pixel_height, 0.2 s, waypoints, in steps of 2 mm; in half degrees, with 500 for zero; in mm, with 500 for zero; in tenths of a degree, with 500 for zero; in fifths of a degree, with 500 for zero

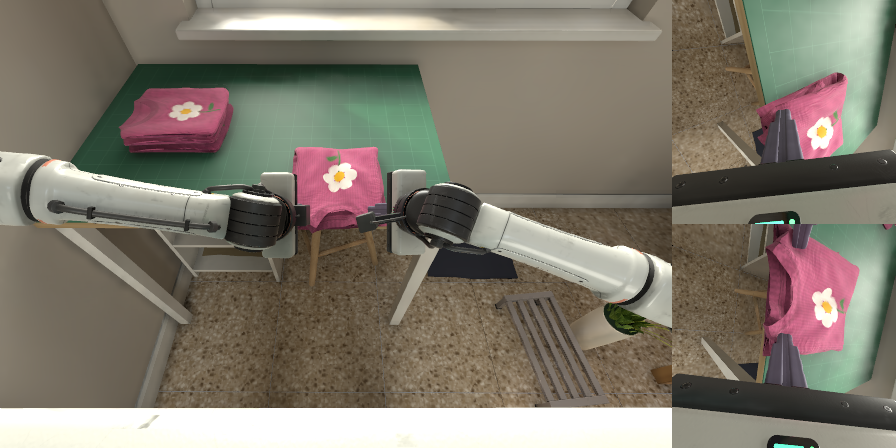R 79 503 382, -22 77 60, 0 -61 79, 0. L -74 503 383, 10 76 64, 0 -64 77, 0. Base. Head 0 55. Camera 1295, 0 82 57, 100 0 0

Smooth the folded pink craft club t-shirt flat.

R375207402 L298207402500500500500 B500500500
